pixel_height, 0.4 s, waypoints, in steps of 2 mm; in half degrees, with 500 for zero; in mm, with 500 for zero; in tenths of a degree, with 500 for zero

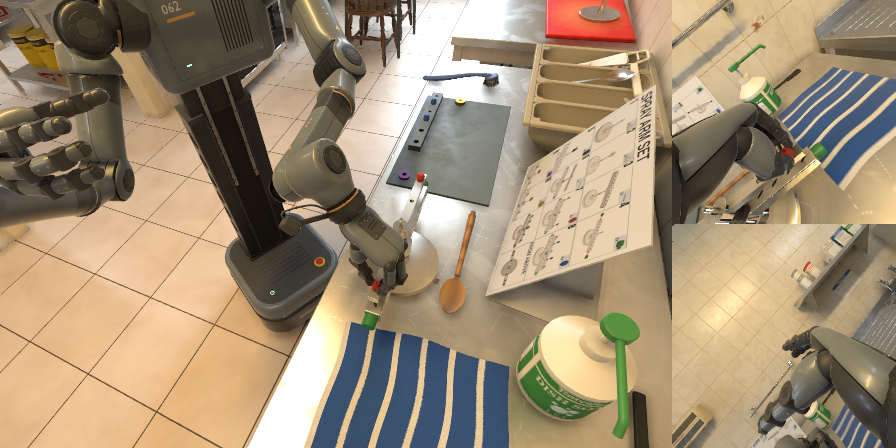R -268 180 309, 94 -11 32, 30 -18 -94, 96, tips 17 -13 122, 29 106 123, 6 107 125, -18 107 121. L 21 535 315, -1 100 -10, -85 4 53, 7, tips 16 -34 123, 25 -59 125, 6 -56 124, -14 -43 56. Base. Camera 1529, -7 76 64, 100 9 0

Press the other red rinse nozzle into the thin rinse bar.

R081115675t500500500 L375282497500500500506t500503500i500497500m500497500r500500500 B500500500
